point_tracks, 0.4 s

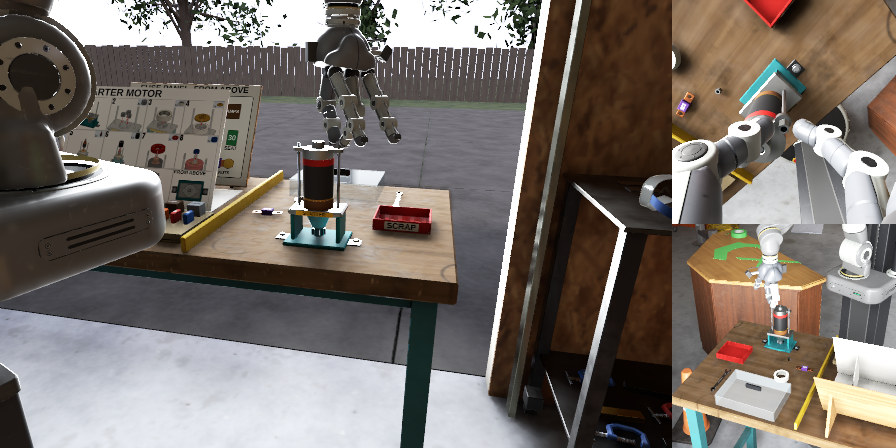R 7 -162 807, -2 94 34, 46 31 -83, 17, tips 0 -21 176, 30 125 157, 0 19 178, -30 124 157. Base. Camera 329, 1 -94 -34
0: (340.4, 61.6, 0.766)
1: (334.2, 131.2, 0.822)
2: (344.0, 134.2, 0.792)
3: (0.000, -0.021, 0.176)
4: (0.030, 0.125, 0.157)
5: (0.000, 0.019, 0.178)
6: (-0.030, 0.124, 0.157)
base: (0.000, 0.000, 0.000)

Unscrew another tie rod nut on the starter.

0: (340.0, 62.0, 0.766)
1: (341.2, 132.0, 0.819)
2: (336.3, 134.1, 0.794)
3: (0.000, -0.017, 0.176)
4: (0.030, 0.124, 0.157)
5: (0.000, 0.014, 0.178)
6: (-0.030, 0.124, 0.158)
